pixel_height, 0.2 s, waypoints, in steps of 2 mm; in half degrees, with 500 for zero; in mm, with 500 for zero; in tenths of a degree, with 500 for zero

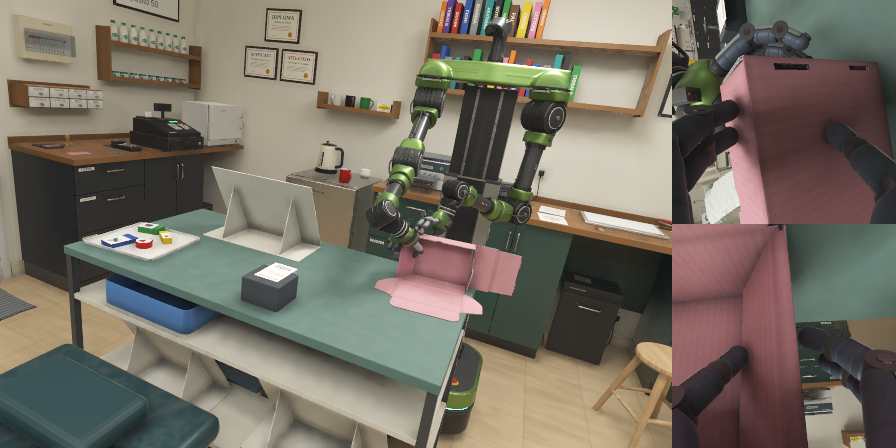R 301 493 1373, 23 72 65, -94 0 34, 46, tips 0 -37 145, 12 20 146, -12 34 147. L 355 447 1388, -64 49 -59, 36 87 34, 69, tips 0 43 146, 12 -42 147, -12 -43 146. Base. Camera 1439, 4 29 96, 99 -12 0

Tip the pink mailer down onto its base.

R403252472500500500497t500501500i500496500m500501500 L420240495500500500498t500500500i500503500m500504500 B500500500
